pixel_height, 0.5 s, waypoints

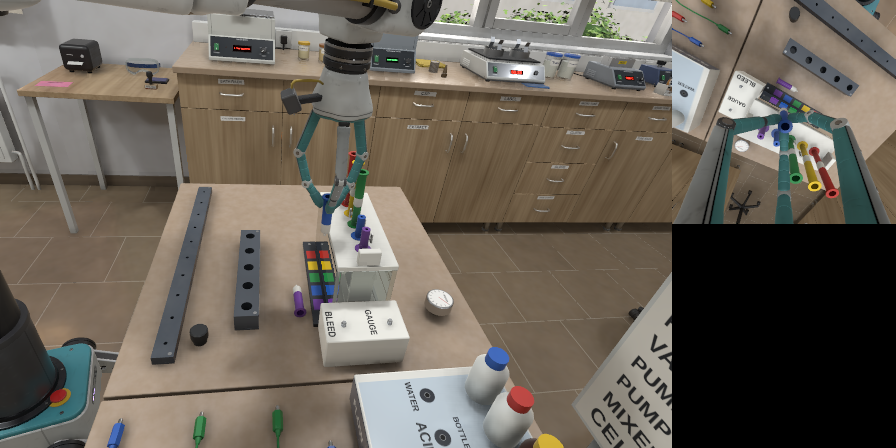R 20 312 525, -2 100 3, -15 -3 99, 10, tips 0 -11 199, 11 6 199, -10 6 200. Base. Camera 526, 6 55 83, 100 -10 0

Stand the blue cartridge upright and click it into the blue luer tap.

R367179246501500500490t500510497i486492495m515493493 B500499500
